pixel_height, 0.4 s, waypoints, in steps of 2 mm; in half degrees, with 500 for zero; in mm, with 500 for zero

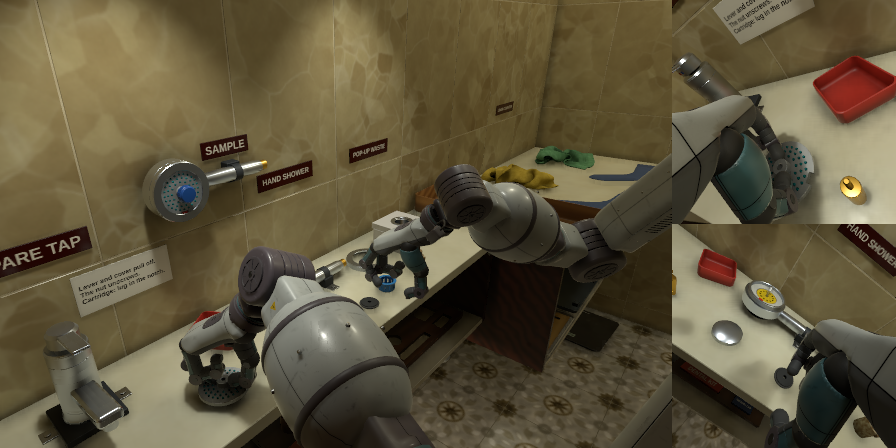R 108 481 777, 0 100 1, -80 -1 61, 33, tips 24 22 137, 24 95 138, 9 55 92. L -200 533 573, 1 100 0, 99 -1 -12, 7, tips 24 -38 133, 27 -75 135, 8 -55 81. Camera 1348, -1 39 92, 100 2 0

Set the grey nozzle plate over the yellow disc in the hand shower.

R393289434500500500499t500500500i500500500m500500500 L223349432499527499496t500497499i500503499m500500500
